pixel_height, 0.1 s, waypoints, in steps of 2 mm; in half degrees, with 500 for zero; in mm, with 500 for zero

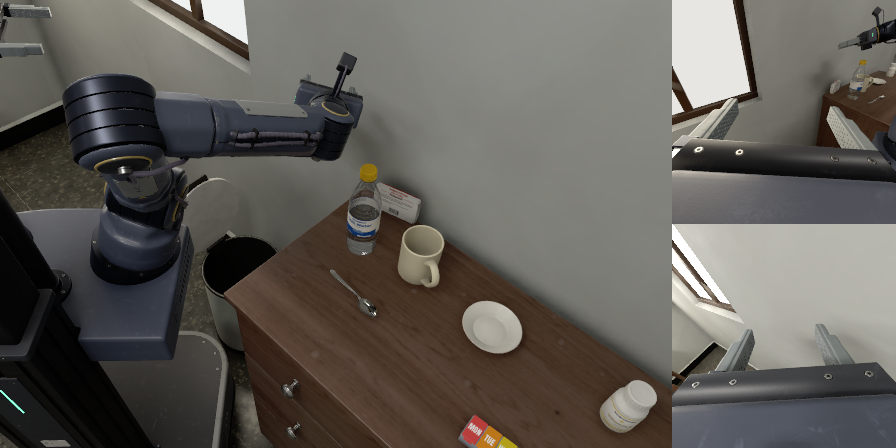R 5 560 837, 2 30 96, 97 22 -9, 74. L -577 547 990, 98 9 19, 18 12 -98, 110. Camera 1655, 2 75 66, 100 -3 0

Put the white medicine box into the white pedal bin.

R328094540491526504500 L039029554
